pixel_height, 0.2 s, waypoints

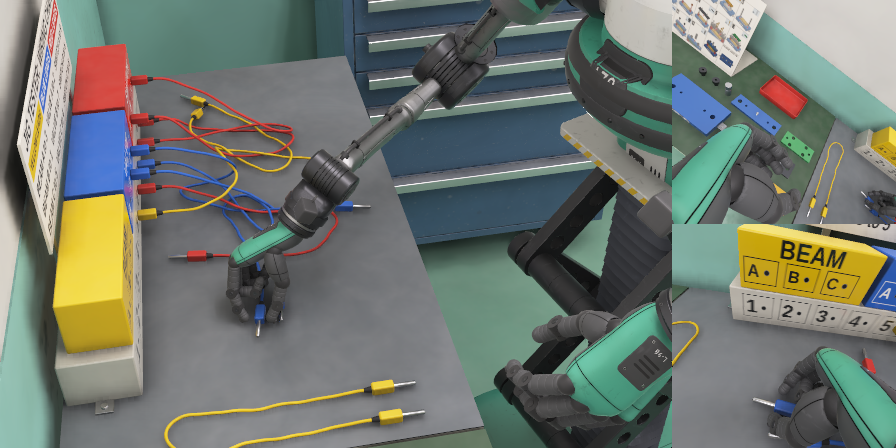R -143 922 956, -2 90 -44, -99 3 11, 13, tips 15 27 124, 15 66 126, 6 43 74, -9 40 65, -21 39 59. L 157 621 582, -47 57 68, 57 -40 72, 25, tips 15 -26 124, 21 -67 126, 4 -67 125, -12 -68 122, -27 -69 109. Base. Camera 939, -2 62 78, 100 3 0

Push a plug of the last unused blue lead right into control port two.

R257308016500492500499t500501500i500500500m500500499r500500500l500500500 L533353318500500500501r500501500l500500500 B500500500
